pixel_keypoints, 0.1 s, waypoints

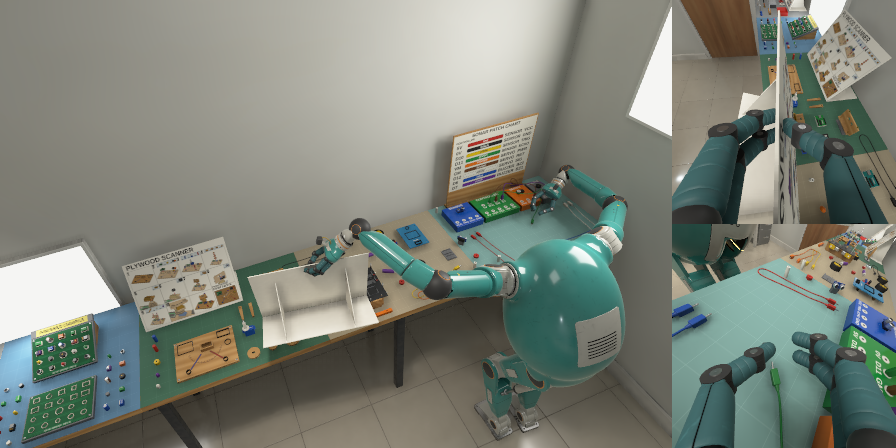R 970 -66 2078, -62 79 -4, -77 -59 26, 18, tips 0 -18 145, 12 17 146, -12 17 147. L -92 153 1496, -72 59 36, -16 -65 74, 0, tips 0 5 145, 12 -11 145, -12 -6 145. Base. Camera 2305, -8 -75 -66

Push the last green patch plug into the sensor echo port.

R714449501702480501697476500t500501500i500500500m500500500 L499534500473560500474567500t500474483i500520490m500528481
